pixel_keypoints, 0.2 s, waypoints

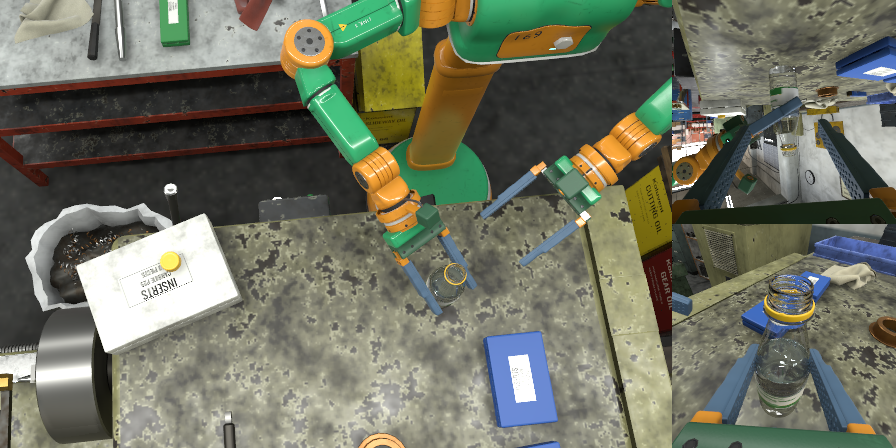R 178 108 999, 53 81 24, -81 57 -16, 57. L 260 17 982, -75 63 21, 59 78 -22, 80. Camera 1063, 1 -28 -96

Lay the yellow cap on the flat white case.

R576507500631584499597621501 L734440500
